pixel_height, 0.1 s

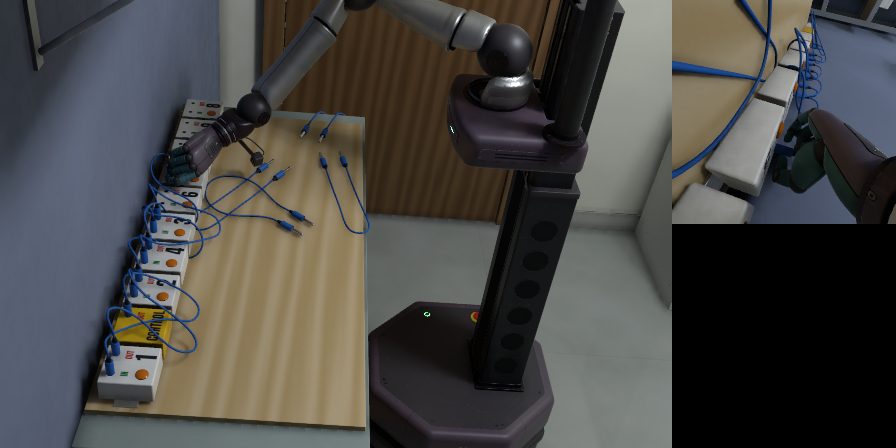R -289 1040 1479, -89 45 0, -2 -4 -100, 12, tips 16 28 107, 17 65 108, 6 44 66, -10 42 58, -22 41 53. Base. Camera 1111, 5 61 79, 100 -7 0

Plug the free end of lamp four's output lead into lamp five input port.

R171170078500501500501t502501499i500501500m500500506r500499506l501499505 B500500500
